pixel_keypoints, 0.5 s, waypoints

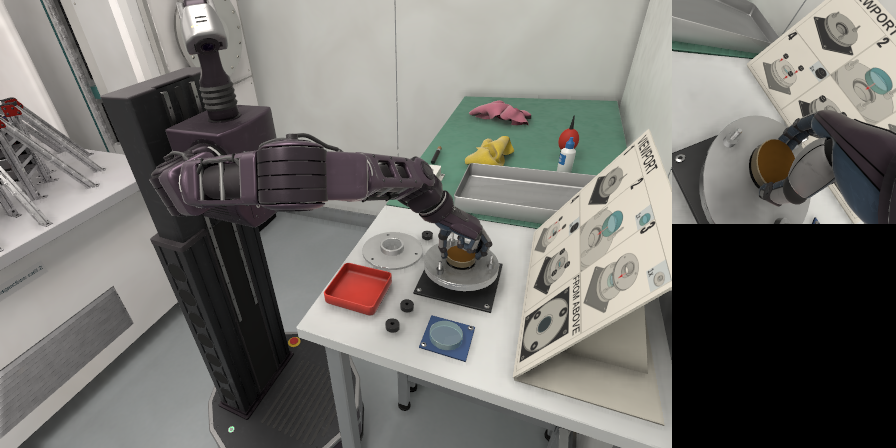R 248 58 790, 10 83 54, 99 -4 -13, 50, tips 13 9 105, 20 71 105, 6 71 105, -8 33 49, -18 33 44. Base. Camera 1432, -10 -83 -54

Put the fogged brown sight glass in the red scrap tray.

R600446481585530475612523491t501518498i499491499m500490498r500501499l500500500 B500500500
